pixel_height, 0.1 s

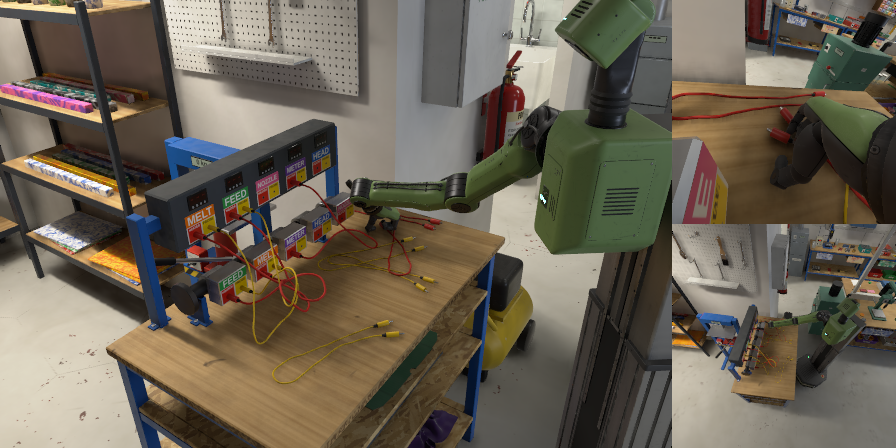R 113 852 1550, -15 95 28, 91 3 41, 23, tips 16 20 106, 17 74 107, 6 43 74, -10 40 66. Base. Camera 855, -2 47 88, 100 3 0

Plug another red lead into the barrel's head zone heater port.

R379229000500500500499t500502500i500503500m500500500r500500499 B500500500
